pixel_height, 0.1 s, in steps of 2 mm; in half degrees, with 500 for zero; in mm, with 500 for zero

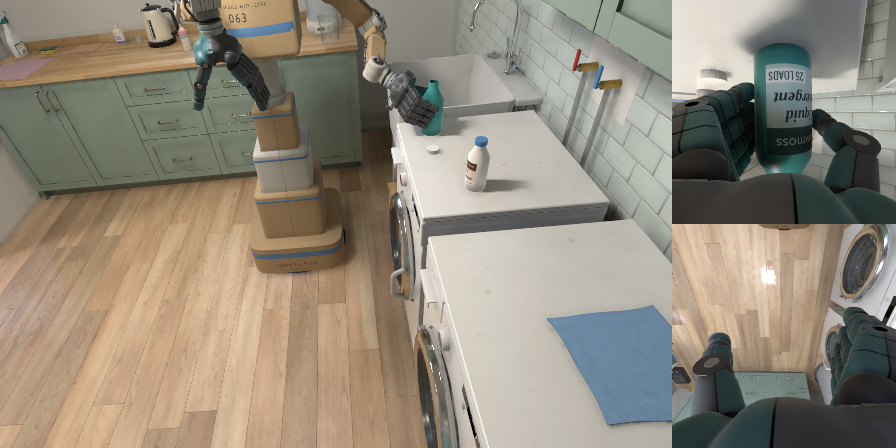R -343 478 1115, 0 100 0, 100 0 2, 156, tips 0 -96 181, 43 93 184, 14 93 184, -14 93 184, -43 93 184. L 290 740 1465, 76 47 -44, 51 -1 86, 73, tips 0 50 180, 43 -49 184, 14 -49 184, -14 -49 184, -43 -49 184. Camera 1683, -6 66 75, 100 10 0

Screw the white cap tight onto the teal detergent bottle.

R230098603 L430108472500500500502t500501500i500499500m500499500r500499500l500499500
